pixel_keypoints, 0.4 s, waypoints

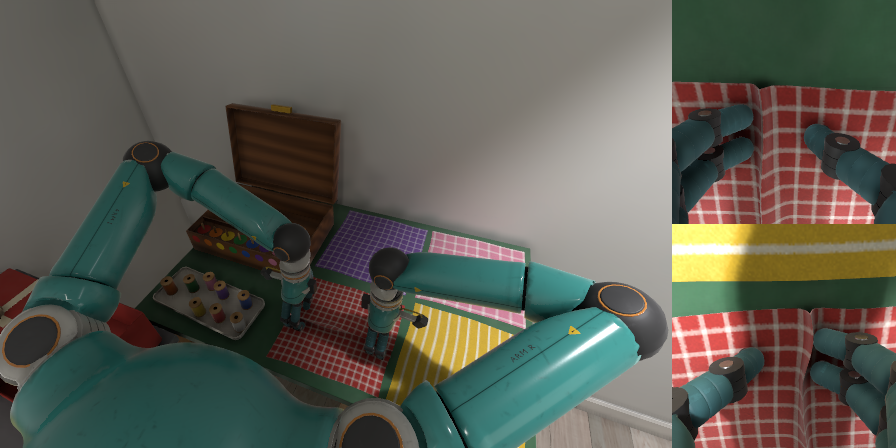R 97 249 733, 2 74 67, -38 63 -67, 30, tips 0 -22 146, 12 26 147, -12 25 147. L -79 206 786, 2 73 68, 39 -63 67, 32, tips 0 22 146, 12 -27 147, -12 -27 147. Base. Camera 1479, -3 -73 -68

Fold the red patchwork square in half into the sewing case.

R547623503546660495541678511t500510500i500492500m500492500 L461583503469621497462639510t500491500i500507500m500506500 B500500500
